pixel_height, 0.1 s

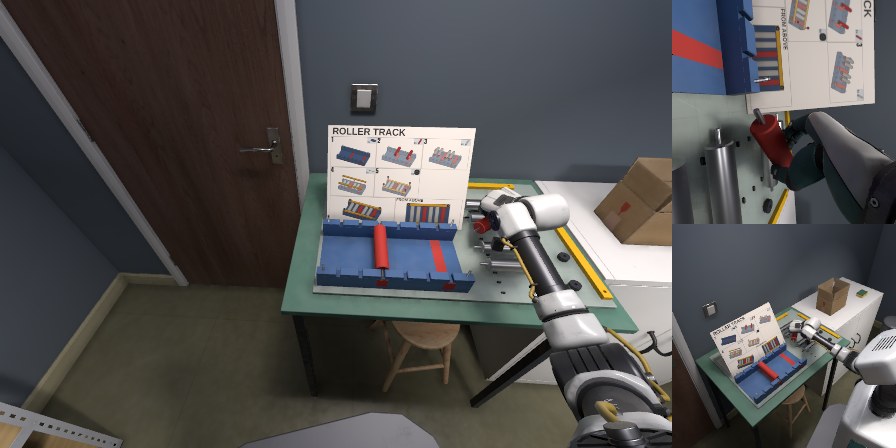R 452 554 579, 49 79 36, -54 -5 84, 29, tips 15 25 124, 24 69 125, 6 69 125, -10 42 56, -22 42 51. Base. Camera 653, 0 71 71, 100 0 0

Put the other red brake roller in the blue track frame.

R489216110500481500485t501530489i498484495m500485494r499502499l500500500 B500500500
